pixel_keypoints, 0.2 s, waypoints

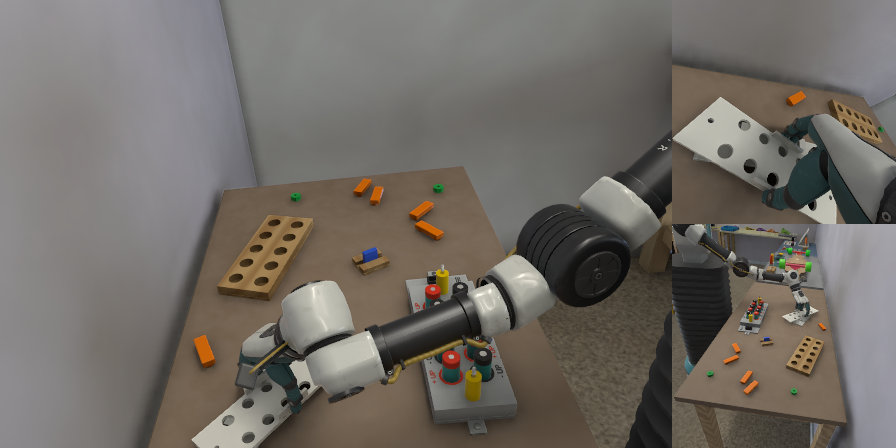R -90 246 800, 10 83 55, -74 -30 60, 72, tips 15 4 125, 23 91 125, 6 91 125, -9 40 61, -21 40 55. Base. Camera 667, -10 -83 -55

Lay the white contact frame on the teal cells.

R424658500456765505421727494t501520499i499489500m500489499r500500497l501499499 B500500500
